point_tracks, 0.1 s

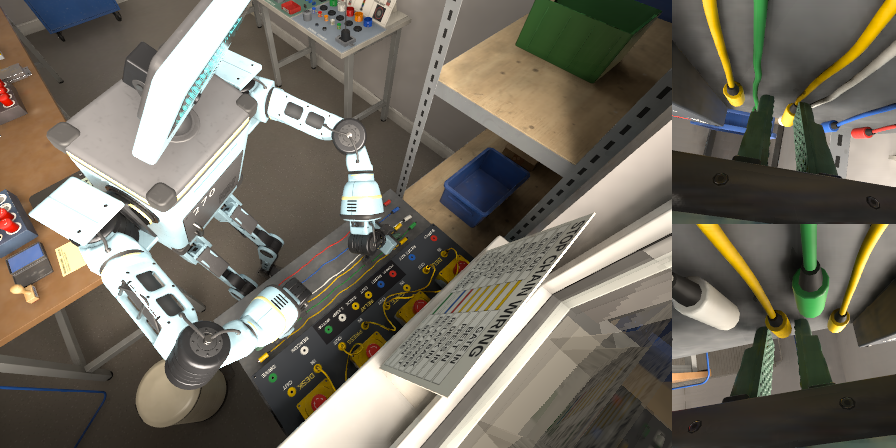R -232 351 918, -58 75 31, 65 66 -39, 19. L 204 32 1092, 59 -12 80, -65 -66 38, 19. Base. Camera 983, -1 -50 -87
0: (277.7, 314.5, 0.881)
1: (253.0, 336.0, 0.926)
2: (260.3, 346.7, 0.911)
10: (376.4, 237.4, 0.996)
11: (389.0, 228.5, 1.099)
12: (396.9, 235.8, 1.084)
base: (0.000, 0.000, 0.000)

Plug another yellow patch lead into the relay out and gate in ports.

0: (277.2, 315.2, 0.882)
1: (254.3, 339.2, 0.923)
2: (258.1, 344.8, 0.915)
10: (376.5, 237.9, 1.000)
11: (390.8, 230.7, 1.100)
12: (395.0, 234.5, 1.092)
